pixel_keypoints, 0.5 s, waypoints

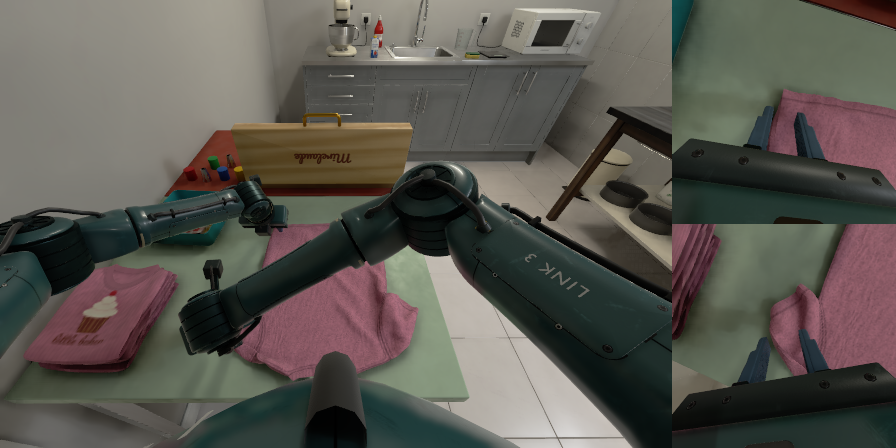R -210 197 511, -26 37 89, 84 -36 40, 39. L -178 10 736, 0 29 96, 100 0 1, 30. Base. Head 0 43. Camera 1347, 0 -73 -68

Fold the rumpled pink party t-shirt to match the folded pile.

R386655556379667545408644543 L427488529447508524430508524 B499500500
